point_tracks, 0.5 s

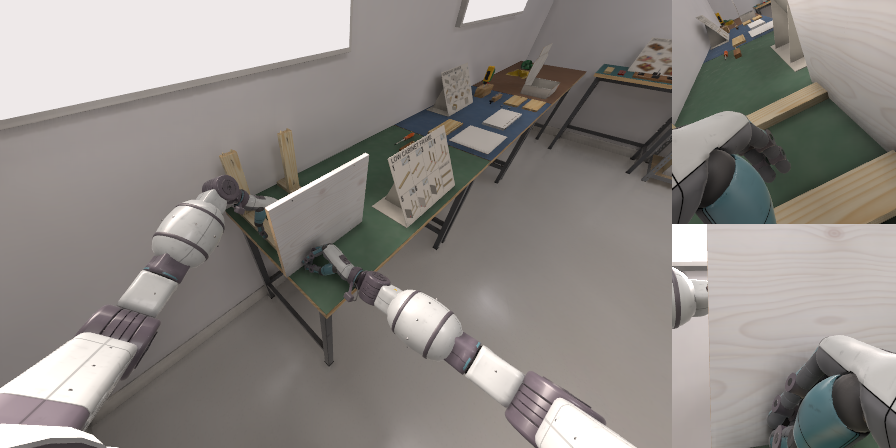R -98 138 858, -83 23 51, -20 -97 11, 0, tips 22 45 153, 33 62 154, 8 56 150. L -235 15 931, 12 77 62, -71 50 -49, 75, tips 21 -10 153, 34 -106 155, 9 -106 154. Base. Head 2 46. Camera 1537, 0 -70 -72
0: (335.4, 256.4, 0.796)
1: (308.1, 264.4, 0.857)
2: (307.0, 258.8, 0.859)
3: (0.022, 0.045, 0.153)
4: (0.033, 0.062, 0.154)
5: (0.008, 0.056, 0.150)
10: (265.0, 201.2, 0.856)
11: (263.8, 233.3, 0.908)
12: (284.4, 220.8, 0.954)
13: (0.021, -0.010, 0.153)
14: (0.034, -0.106, 0.155)
15: (0.009, -0.106, 0.154)
base: (0.000, 0.000, 0.000)
head: (0.036, 0.802)

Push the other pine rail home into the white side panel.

0: (329.9, 253.2, 0.810)
1: (303.5, 261.5, 0.870)
2: (302.5, 256.1, 0.873)
3: (0.022, 0.049, 0.152)
5: (0.009, 0.063, 0.154)
10: (265.3, 201.3, 0.854)
11: (264.0, 233.5, 0.906)
12: (284.7, 220.9, 0.952)
15: (0.010, -0.106, 0.154)
